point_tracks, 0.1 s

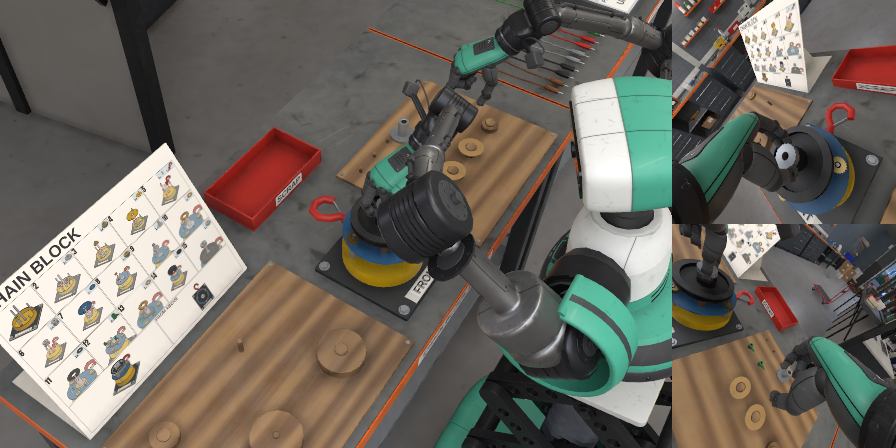R 258 -245 1441, -1 63 78, -100 -5 3, 23, tips 15 20 124, 16 73 126, 6 43 75, -10 40 66, -21 39 60. L 90 -38 1325, -1 63 77, 89 -35 29, 33, tips 15 -21 124, 24 -68 125, 7 -70 125, -10 -43 56, -22 -41 51. Base. Camera 2048, 0 -63 -77
0: (475.8, 48.7, 1.348)
1: (477.1, 98.9, 1.441)
2: (455.1, 97.9, 1.442)
3: (0.015, 0.020, 0.124)
4: (0.016, 0.073, 0.126)
5: (0.006, 0.043, 0.075)
6: (-0.010, 0.040, 0.066)
7: (-0.021, 0.039, 0.060)
10: (389.2, 155.3, 1.232)
11: (397.6, 197.2, 1.332)
12: (372.2, 207.1, 1.317)
13: (0.015, -0.021, 0.124)
14: (0.024, -0.068, 0.125)
15: (0.007, -0.070, 0.125)
16: (-0.010, -0.043, 0.056)
17: (-0.022, -0.041, 0.051)
base: (0.000, 0.000, 0.000)

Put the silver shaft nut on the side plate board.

0: (476.1, 48.8, 1.348)
1: (477.2, 99.0, 1.440)
2: (455.4, 98.0, 1.442)
3: (0.015, 0.020, 0.125)
4: (0.015, 0.073, 0.126)
5: (0.006, 0.044, 0.075)
10: (389.8, 155.0, 1.230)
11: (394.6, 198.4, 1.328)
12: (376.4, 205.3, 1.317)
13: (0.014, -0.037, 0.121)
14: (0.023, -0.060, 0.123)
15: (0.007, -0.063, 0.123)
17: (-0.021, -0.041, 0.052)
